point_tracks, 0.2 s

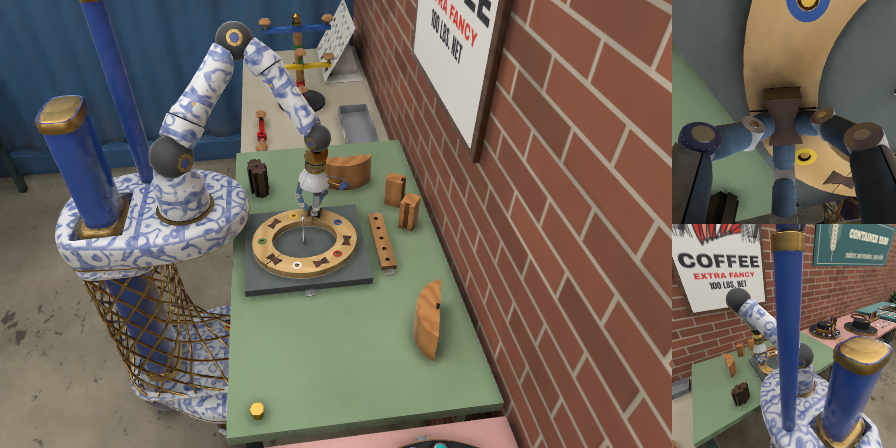R -74 -48 1551, -9 74 67, -72 41 -56, 13, tips 0 -15 146, 14 7 146, -12 7 146. Base. Camera 1068, -2 -74 -67
0: (313.4, 175.7, 1.470)
1: (314.8, 205.1, 1.560)
2: (306.6, 209.4, 1.541)
3: (0.000, -0.015, 0.146)
4: (0.014, 0.007, 0.146)
5: (-0.012, 0.007, 0.146)
base: (0.000, 0.000, 0.000)

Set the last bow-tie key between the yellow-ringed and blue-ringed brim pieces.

0: (313.2, 175.6, 1.471)
1: (313.2, 205.8, 1.557)
2: (308.1, 208.5, 1.545)
3: (0.000, 0.003, 0.136)
4: (-0.009, -0.006, 0.130)
5: (0.010, -0.004, 0.132)
